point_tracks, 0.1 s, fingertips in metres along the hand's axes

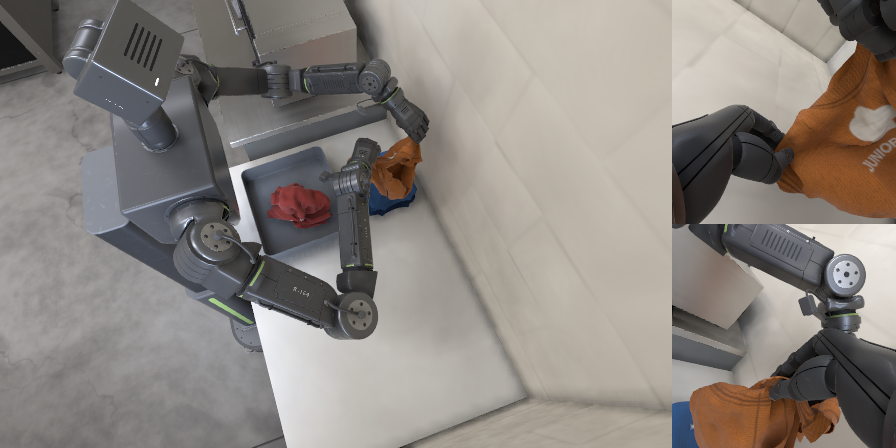R 76 -192 1021, 17 -3 98, 23 -97 -7, 2, tips 11 33 106, 18 46 107, 5 48 106, -10 47 101, -23 40 92. L 218 -243 1038, 42 34 84, -57 -63 53, 0, tips 17 -45 98, 17 -56 106, 4 -48 105, -11 -46 102, -23 -48 92. Base. Camera 1208, -5 -40 -92
0: (357.7, 145.7, 0.903)
1: (361.8, 157.1, 1.022)
2: (363.7, 149.3, 1.021)
3 thumb: (0.011, 0.033, 0.106)
4 index: (0.018, 0.046, 0.107)
5 middle: (0.005, 0.048, 0.106)
6 ring: (-0.010, 0.047, 0.101)
7 little: (-0.023, 0.040, 0.092)
10: (401.6, 110.5, 0.936)
11: (410.5, 134.2, 1.043)
12: (415.4, 137.8, 1.033)
13 thumb: (0.017, -0.045, 0.098)
14 index: (0.017, -0.056, 0.106)
15 middle: (0.004, -0.048, 0.105)
16 ring: (-0.011, -0.046, 0.102)
17 little: (-0.023, -0.048, 0.092)
base: (0.000, 0.000, 0.000)

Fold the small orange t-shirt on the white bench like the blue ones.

0: (355.2, 140.6, 0.876)
1: (360.8, 151.1, 0.995)
2: (362.8, 143.7, 0.992)
3 thumb: (0.022, 0.085, 0.067)
4 index: (0.014, 0.013, 0.088)
5 middle: (0.004, 0.032, 0.097)
6 ring: (-0.010, 0.042, 0.099)
7 little: (-0.023, 0.040, 0.091)
10: (399.2, 102.5, 0.913)
11: (411.1, 128.5, 1.016)
12: (416.2, 131.7, 1.004)
13 thumb: (0.020, -0.072, 0.076)
14 index: (0.017, -0.026, 0.091)
15 middle: (0.004, -0.036, 0.098)
16 ring: (-0.011, -0.047, 0.102)
